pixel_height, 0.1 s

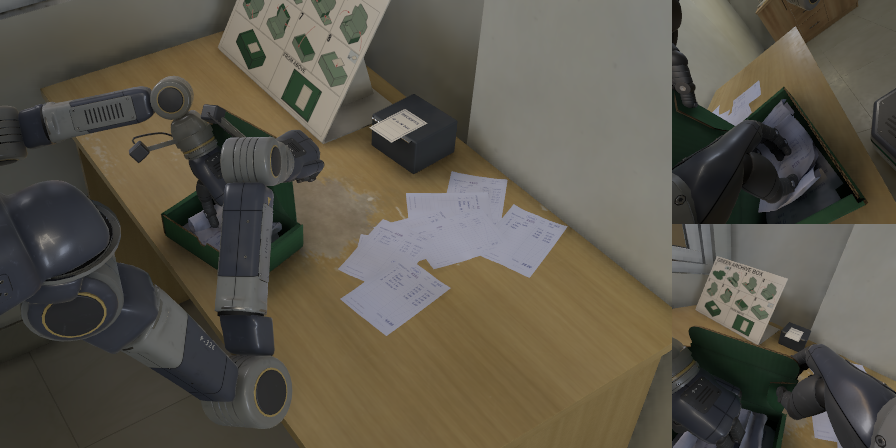R -86 906 1126, -20 89 40, 68 -17 72, 0, tips 14 43 121, 23 58 124, 6 59 123, -10 40 60, -21 39 55. L -190 1042 1148, -1 100 1, -76 -2 66, 28, tips 16 -25 124, 23 -68 125, 6 -67 125, -10 -40 66, -21 -39 60. Base. Camera 1060, 0 67 74, 100 0 0

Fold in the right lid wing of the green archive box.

R278171153500499500500t503520490i499487495m500489495r500501497l500500498 L222229012500500501484t500488498i500504500m500503499r500500497l501500497 B500500500
